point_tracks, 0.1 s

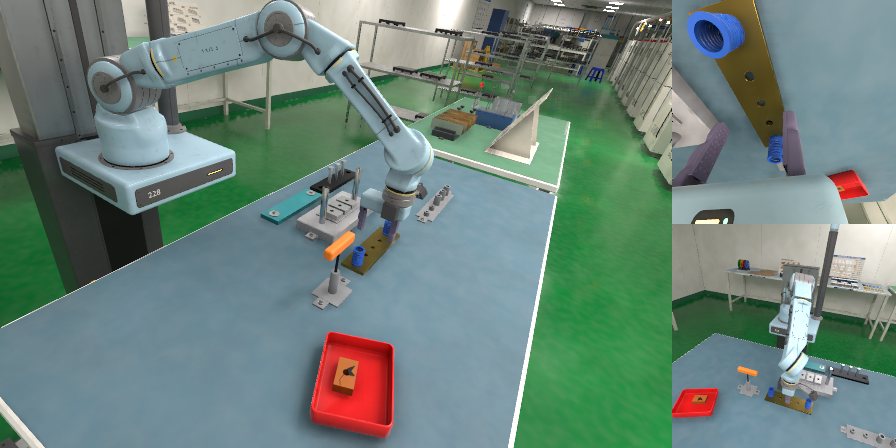R 119 26 819, -13 85 51, 85 36 -39, 66. Base. Camera 486, 13 -85 -52
0: (400.0, 186.3, 0.757)
1: (371.3, 227.5, 0.836)
2: (405.9, 241.9, 0.802)
base: (0.000, 0.000, 0.000)

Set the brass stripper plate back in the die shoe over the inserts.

0: (399.4, 187.6, 0.759)
1: (371.0, 228.6, 0.837)
2: (405.6, 242.9, 0.804)
